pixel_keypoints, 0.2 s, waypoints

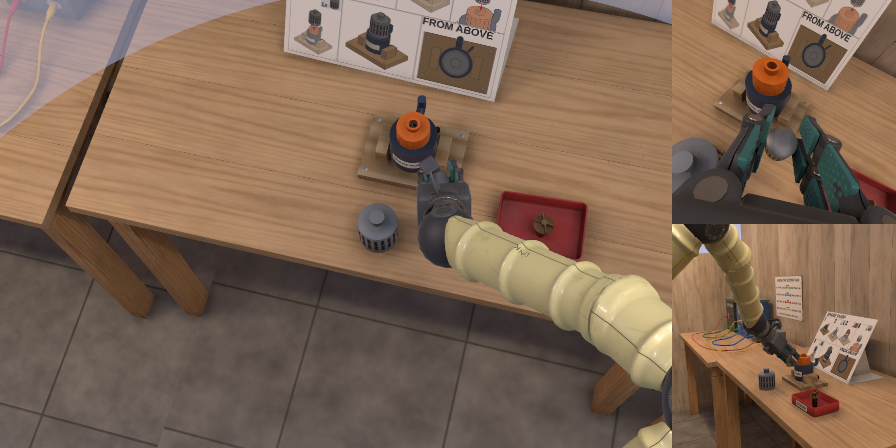R 171 -76 1492, 5 -41 91, 100 -3 -7, 32. Camera 1507, -8 -37 -92

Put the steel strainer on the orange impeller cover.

R595421493578383493604381494
